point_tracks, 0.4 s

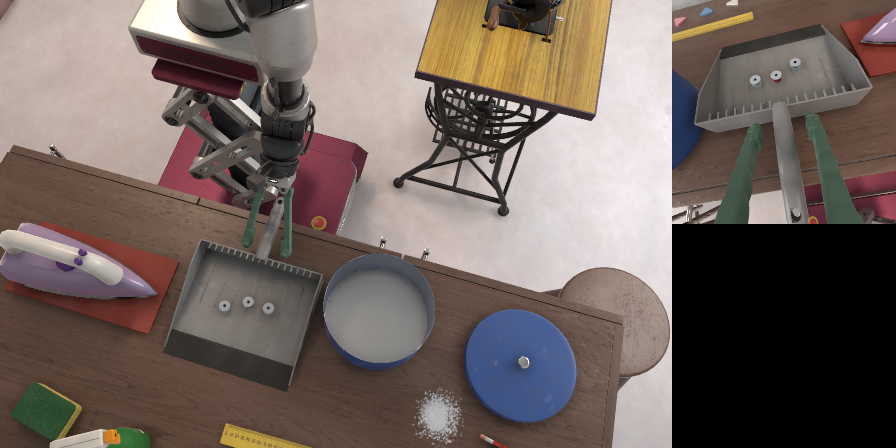R -133 39 1065, -18 86 48, -96 -27 11, 60. Camera 1038, 0 -38 -92
0: (274.1, 188.0, 1.008)
1: (285.6, 249.2, 1.061)
2: (246.2, 237.8, 1.070)

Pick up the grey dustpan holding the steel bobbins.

0: (274.5, 183.5, 1.001)
1: (286.0, 245.3, 1.054)
2: (246.4, 233.9, 1.063)
